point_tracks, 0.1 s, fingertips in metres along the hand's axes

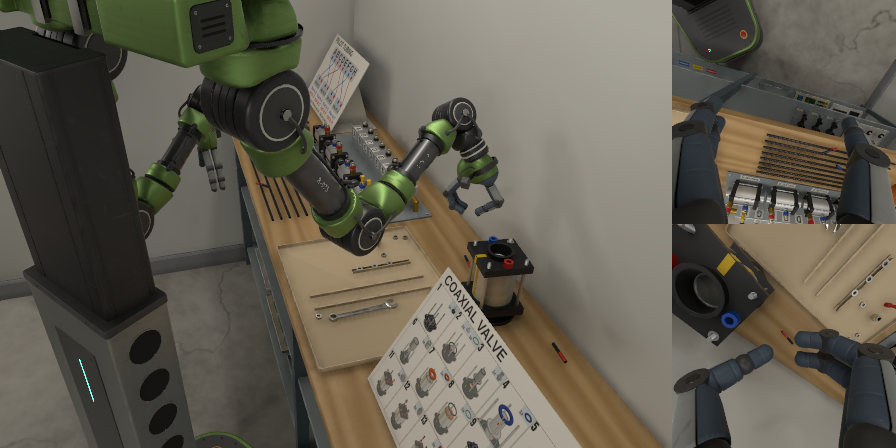R 313 -25 1327, -2 84 54, -89 -27 38, 20, tips 0 -19 129, 12 19 131, -12 18 131. L -345 -138 1548, -1 83 55, -46 -49 74, 126, tips 0 75 145, 12 -74 147, -12 -74 147. Base. Camera 1780, 1 -83 -55
0: (477.1, 166.4, 1.262)
1: (477.3, 214.5, 1.319)
2: (460.5, 210.0, 1.334)
3 thumb: (0.000, -0.019, 0.129)
4 index: (0.012, 0.019, 0.131)
5 middle: (-0.012, 0.018, 0.131)
10: (203.4, 131.9, 1.482)
11: (201.1, 161.4, 1.602)
12: (216.9, 184.2, 1.494)
13 thumb: (0.000, 0.075, 0.145)
14 index: (0.012, -0.074, 0.147)
15 middle: (-0.012, -0.074, 0.147)
base: (0.000, 0.000, 0.000)

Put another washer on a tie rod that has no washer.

0: (437.8, 159.4, 1.290)
1: (440.2, 205.3, 1.354)
2: (423.2, 204.0, 1.357)
10: (203.3, 131.9, 1.482)
11: (201.1, 161.4, 1.602)
12: (216.8, 184.3, 1.494)
